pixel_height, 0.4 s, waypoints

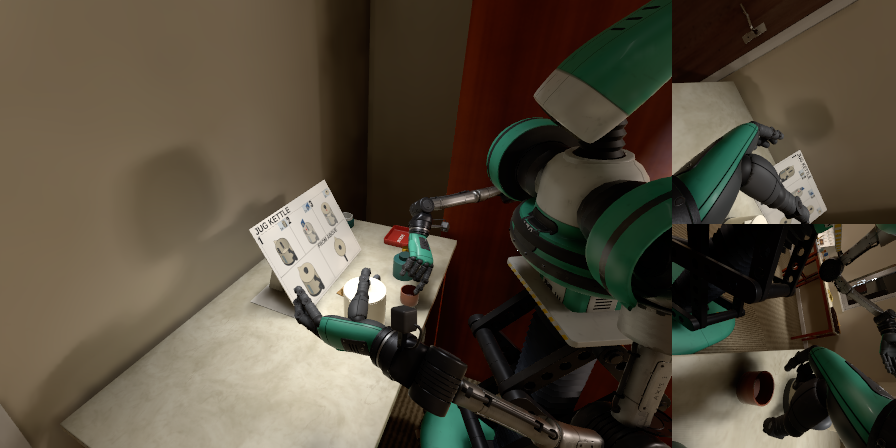R 204 628 828, -44 89 -12, 27 0 -96, 51, tips 15 1 124, 15 92 125, 6 44 74, -10 40 66, -21 39 60. L -14 359 468, -14 -14 98, 96 -27 10, 96, tips 15 12 123, 21 -106 124, 4 -106 125, -13 -107 122, -28 -104 102. Base. Camera 705, -1 46 89, 100 2 0

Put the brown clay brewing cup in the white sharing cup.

R410289046500500500490t500508500i500493500m500500500l500500500 L332283345 B500500500
